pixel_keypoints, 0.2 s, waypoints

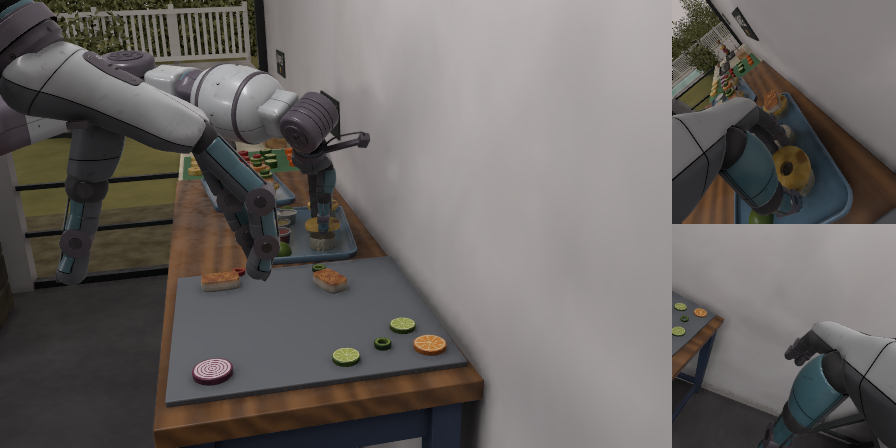R -133 25 502, 5 94 33, 99 -8 7, 119, tips 21 -14 152, 30 130 154, 6 130 155. L -29 -14 1338, 3 94 34, 7 34 -94, 68, tips 21 -12 153, 34 -101 155, 9 -101 154. Camera 496, -3 -94 -33

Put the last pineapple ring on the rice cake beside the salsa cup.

R307316500t500500500i500500500 L483411502486504504484484500t500498500i500501500m500501500
